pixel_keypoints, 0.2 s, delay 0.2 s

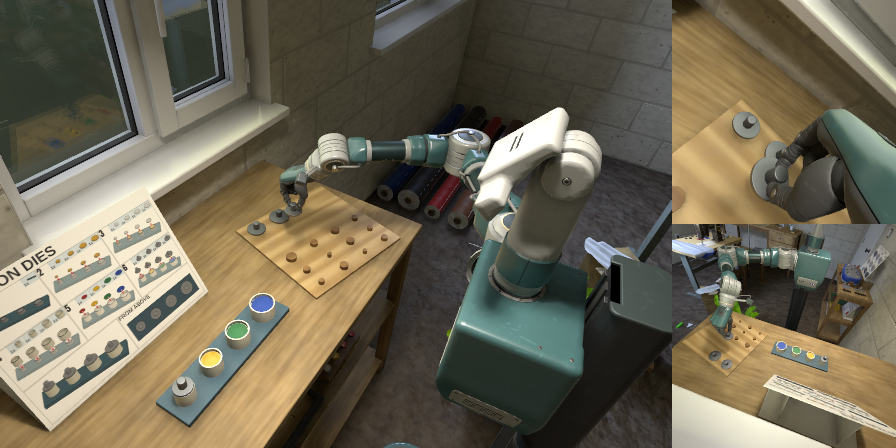R -114 -53 1224, -6 76 65, -84 -39 38, 5, tips 15 33 124, 16 60 125, 7 45 63, -10 43 56, -22 42 51. Base. Camera 889, 6 -76 -65

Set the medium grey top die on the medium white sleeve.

R439448431444507436439504433t502514496i502486495m500499501r500500500l500500500 B500500500
